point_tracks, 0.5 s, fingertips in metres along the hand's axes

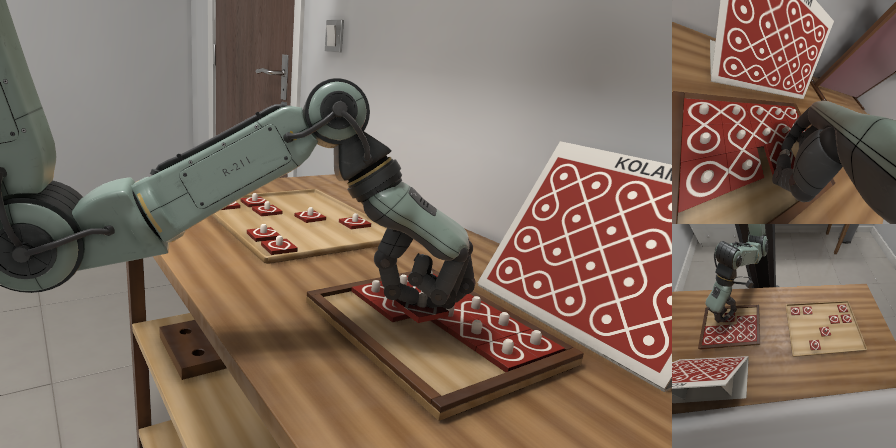R 107 105 653, -7 95 31, 97 13 -20, 0, tips 22 43 128, 25 69 131, 8 54 76, -13 51 67. Base. Camera 340, 7 -95 -31
0: (432.4, 215.8, 0.616)
1: (412.6, 305.9, 0.655)
2: (428.6, 308.5, 0.651)
3 thumb: (0.022, 0.043, 0.128)
4 index: (0.025, 0.069, 0.131)
5 middle: (0.008, 0.054, 0.076)
6 ring: (-0.013, 0.051, 0.067)
base: (0.000, 0.000, 0.000)

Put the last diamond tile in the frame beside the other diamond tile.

0: (426.9, 232.9, 0.623)
1: (411.3, 321.1, 0.663)
2: (427.6, 323.4, 0.658)
3 thumb: (0.023, 0.047, 0.126)
4 index: (0.025, 0.064, 0.128)
